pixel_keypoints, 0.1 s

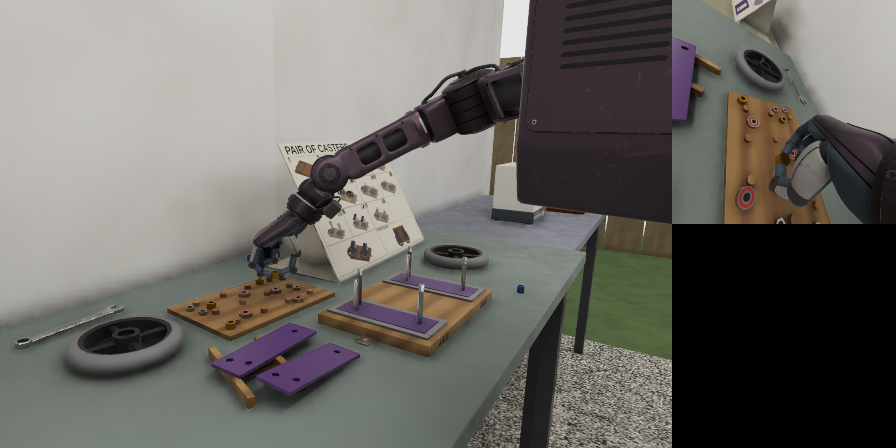R -105 93 797, -1 98 21, -98 3 -17, 5, tips 14 26 90, 15 49 91, 5 38 54, -8 35 49, -18 34 45. Base. Camera 307, 1 -98 -21

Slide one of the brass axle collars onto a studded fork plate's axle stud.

R458445486464550485453550487t501504498i501496498m500500500r500501499l500501499
